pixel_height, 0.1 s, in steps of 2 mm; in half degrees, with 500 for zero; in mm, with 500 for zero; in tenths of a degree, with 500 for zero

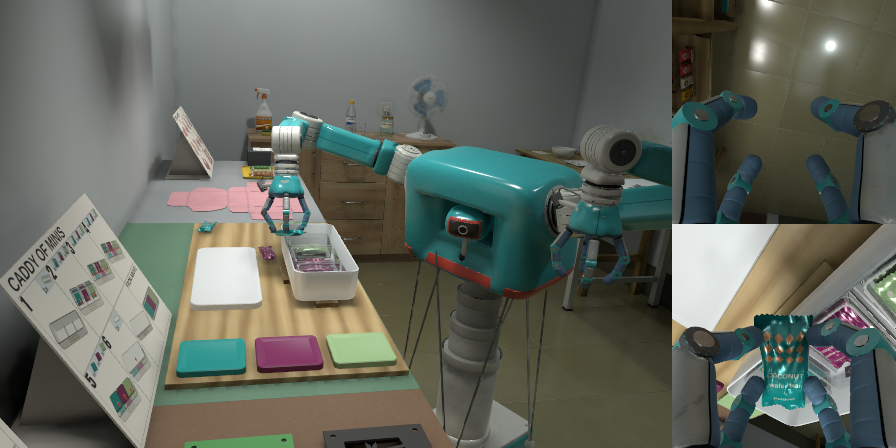R -99 409 1263, 4 95 -31, 100 -2 8, 46, tips 0 -29 122, 31 0 123, 0 31 123, -31 0 123. L 441 334 864, 0 100 0, 36 0 93, 57, tips 0 35 123, 35 0 123, 0 -35 123, -35 0 123. Base. Camera 1323, 2 30 95, 100 -5 0

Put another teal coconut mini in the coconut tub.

R298233457492462511485t500506499i489500497m500489497r511500497 L584273495500500500499t500499500i500500500m500500501r500500500 B500500500
